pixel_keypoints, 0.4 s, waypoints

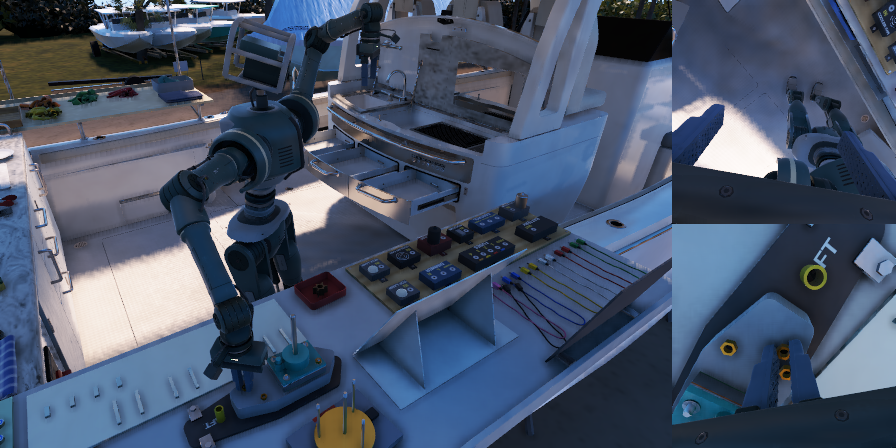R -206 361 975, 1 86 51, -99 -8 15, 12. L 116 -512 1524, 0 86 51, -31 48 -82, 110. Base. Camera 865, 0 -86 -51

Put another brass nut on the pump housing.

R403661488414722490403720488 L533228500 B500500500
